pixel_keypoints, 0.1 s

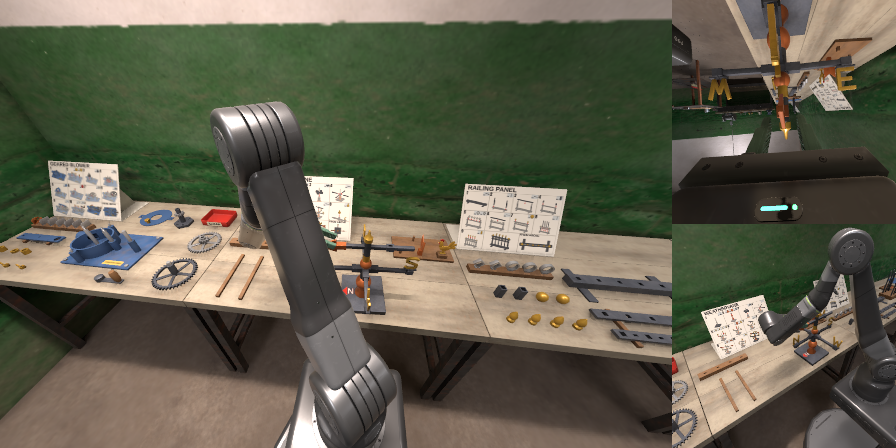R -12 51 697, 92 35 21, 5 -61 79, 36. Base. Head 7 38. Camera 736, 0 -79 -61

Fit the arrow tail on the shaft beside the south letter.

R460486475497517469498497482 E499500
